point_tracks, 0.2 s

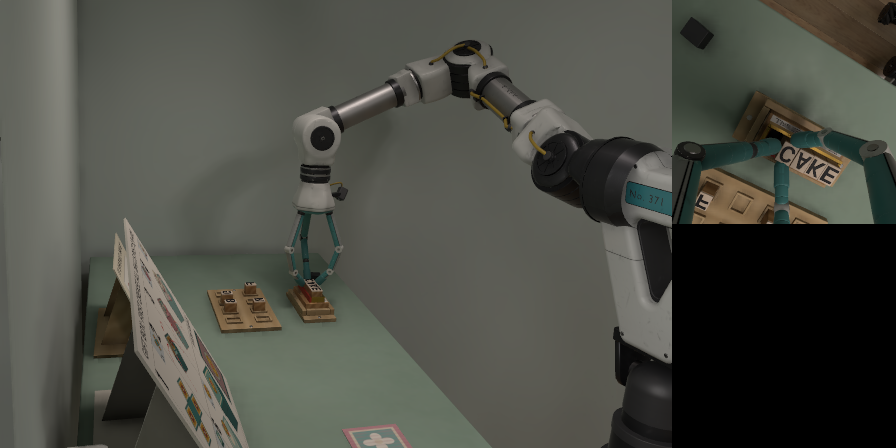R -55 113 1407, -7 97 23, 29 24 -92, 16, tips 0 -10 197, 15 5 199, -15 6 199. Base. Camera 1331, 8 -96 -26
0: (311.4, 221.1, 1.379)
1: (305.6, 276.1, 1.423)
2: (310.2, 281.7, 1.391)
3: (0.000, -0.010, 0.197)
4: (0.015, 0.005, 0.199)
5: (-0.015, 0.006, 0.199)
base: (0.000, 0.000, 0.000)

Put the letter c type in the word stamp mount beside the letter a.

0: (311.3, 221.8, 1.379)
1: (306.4, 278.0, 1.417)
2: (309.1, 281.3, 1.397)
3: (0.000, -0.011, 0.197)
4: (0.014, 0.005, 0.199)
5: (-0.014, 0.006, 0.199)
